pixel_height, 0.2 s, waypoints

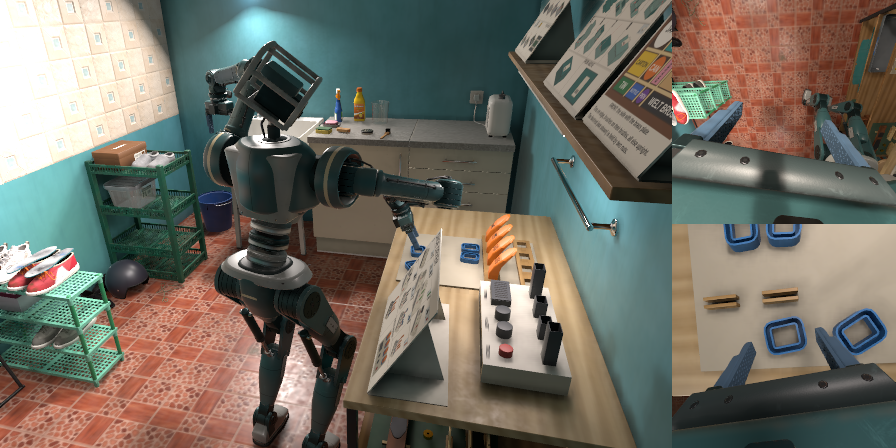R 277 805 1552, 42 90 -6, -11 -1 -99, 84. L -466 458 1861, 0 100 0, 87 0 -49, 110. Base. Camera 870, -1 43 90, 100 3 0

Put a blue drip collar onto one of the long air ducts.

R415240059500500500500 L222131411 B500500500
